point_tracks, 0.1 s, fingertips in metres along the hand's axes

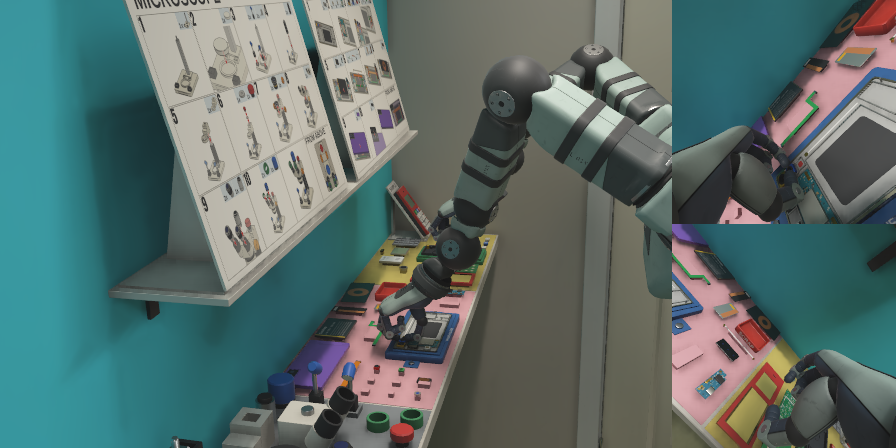R 236 41 1591, 5 96 28, -95 -4 30, 20, tips 14 16 91, 14 62 91, 5 36 62, -9 34 56. L 108 200 1337, 5 96 29, 97 2 -23, 2, tips 15 -27 90, 16 -47 92, 6 -38 53, -8 -35 47. Base. Camera 591, -5 -96 -28
0: (453.1, 185.2, 1.558)
1: (463.5, 244.2, 1.585)
2: (443.4, 243.3, 1.597)
3 thumb: (0.014, 0.016, 0.091)
4 index: (0.014, 0.062, 0.091)
5 middle: (0.005, 0.036, 0.062)
6 ring: (-0.009, 0.034, 0.056)
10: (398.1, 274.9, 1.303)
11: (406.3, 342.5, 1.335)
12: (393.1, 341.8, 1.340)
13 thumb: (0.015, -0.027, 0.090)
14 index: (0.016, -0.047, 0.092)
15 middle: (0.006, -0.038, 0.053)
16 ring: (-0.008, -0.035, 0.047)
base: (0.000, 0.000, 0.000)

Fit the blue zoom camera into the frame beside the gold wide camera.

0: (452.6, 185.5, 1.558)
1: (463.2, 244.4, 1.585)
2: (443.1, 243.5, 1.597)
3 thumb: (0.013, 0.016, 0.090)
4 index: (0.013, 0.062, 0.091)
10: (398.4, 280.1, 1.305)
11: (406.3, 347.4, 1.337)
12: (394.4, 346.8, 1.342)
13 thumb: (0.015, -0.034, 0.088)
14 index: (0.017, -0.041, 0.089)
